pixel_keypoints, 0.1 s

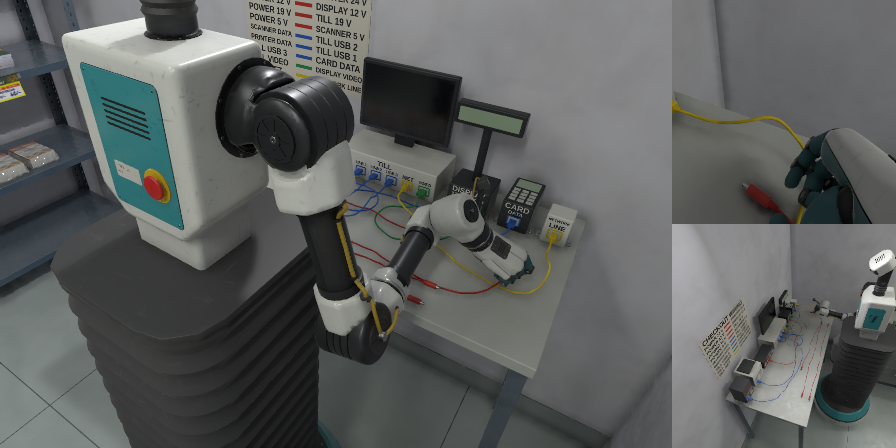R 364 97 1002, 21 48 85, 86 32 -39, 13, tips 17 27 107, 17 67 108, 6 43 74, -10 40 66, -21 39 60. Base. Camera 695, 3 -81 -59

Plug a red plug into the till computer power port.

R670533525661565521678577515t500500499i500500500m500500500r500500500l500500499 B500500500
